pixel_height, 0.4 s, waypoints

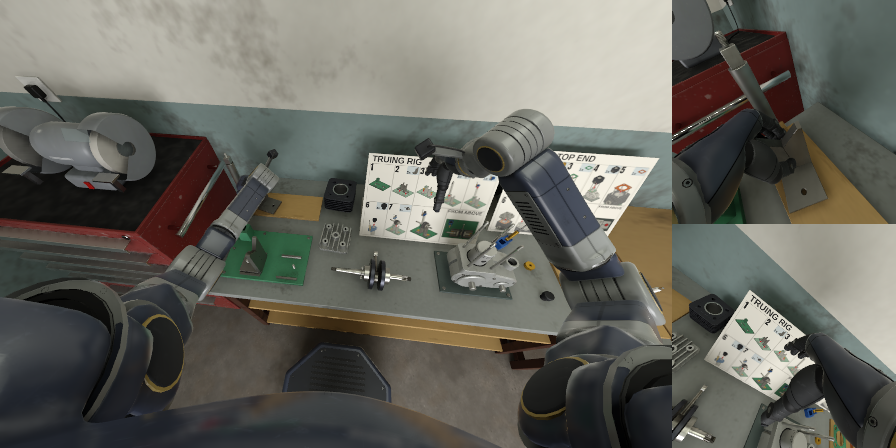R 237 399 380, 0 100 0, 11 0 99, 96, tips 15 -12 123, 21 106 124, 4 106 125, -13 107 122, -28 104 102. L -299 638 593, 5 94 34, 94 7 -33, 23, tips 15 -28 124, 21 -66 125, 4 -66 125, -13 -67 122, -27 -69 109. Base. Camera 728, 0 82 57, 100 0 0

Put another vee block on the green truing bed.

R433187328 L257190090500500500490t500495500i500506500m500507500r500508500l500507500 B500500500
